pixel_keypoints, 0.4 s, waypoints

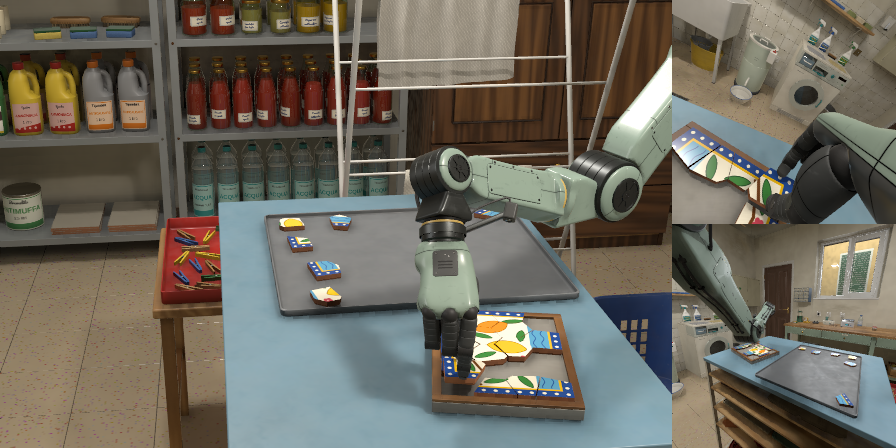R 175 188 1319, 8 92 38, -11 39 -92, 15, tips 20 31 149, 22 76 151, 8 54 76, -13 52 68. Base. Camera 758, 1 -92 -39

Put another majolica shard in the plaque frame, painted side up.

R614591502621700496621711507t502519495i502482494m500500500r500500500
